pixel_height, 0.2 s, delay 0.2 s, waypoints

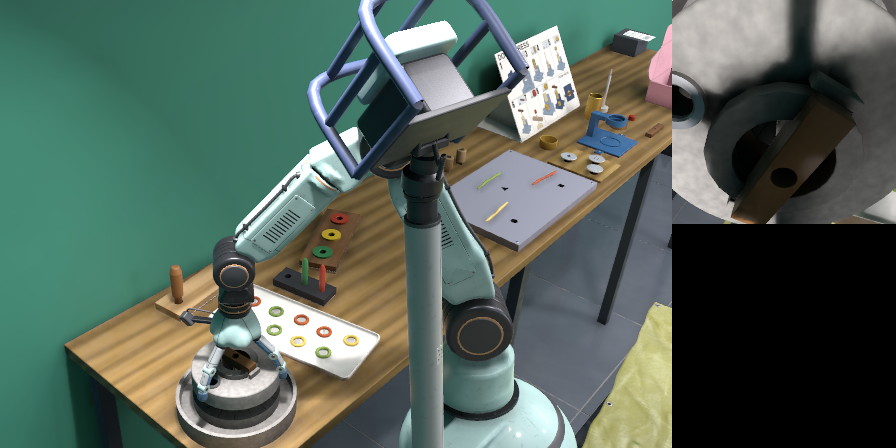R -149 1042 1085, -1 100 1, 59 0 81, 142, tips 0 -90 141, 77 45 141, -76 44 142. Base. Camera 1140, 2 54 84, 100 -4 0

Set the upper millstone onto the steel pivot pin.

R235368101499500499499t500533508i455473508m545474507 B499500500
